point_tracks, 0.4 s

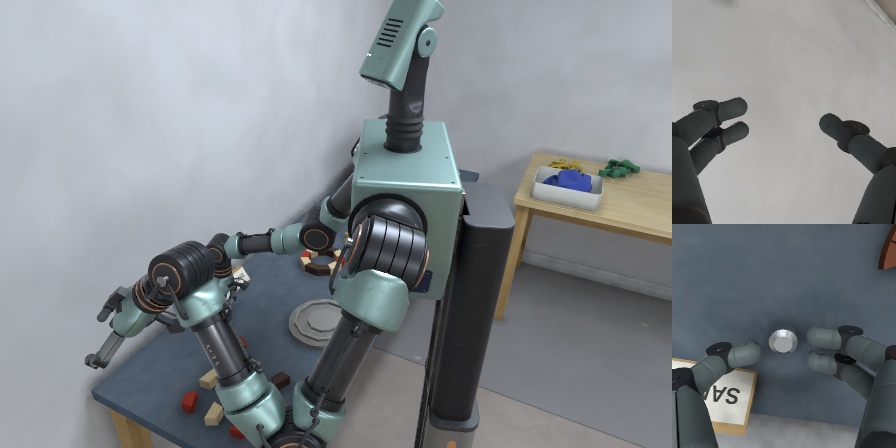R -342 274 1520, -2 86 50, -22 49 -85, 36, tips 0 -27 129, 12 26 131, -12 26 131. L -390 190 800, -72 53 44, 1 64 -77, 61, tips 0 39 138, 12 -38 139, -12 -38 139. Base. Camera 1028, 2 -86 -50
0: (222.2, 279.4, 1.460)
1: (229.6, 304.7, 1.544)
2: (222.4, 316.1, 1.497)
3: (0.000, -0.027, 0.129)
4: (0.012, 0.026, 0.131)
5: (-0.012, 0.026, 0.131)
10: (138.3, 305.0, 0.747)
11: (89.5, 359.3, 0.769)
12: (107.4, 319.0, 0.831)
13: (0.000, 0.039, 0.138)
14: (0.012, -0.038, 0.139)
15: (-0.012, -0.038, 0.139)
base: (0.000, 0.000, 0.000)

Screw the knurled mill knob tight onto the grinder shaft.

0: (222.7, 284.9, 1.470)
1: (230.0, 309.6, 1.554)
2: (222.7, 321.2, 1.506)
4: (0.012, 0.025, 0.130)
5: (-0.012, 0.025, 0.130)
10: (138.2, 304.9, 0.747)
11: (89.5, 359.2, 0.769)
12: (107.3, 319.0, 0.831)
13: (0.000, 0.039, 0.137)
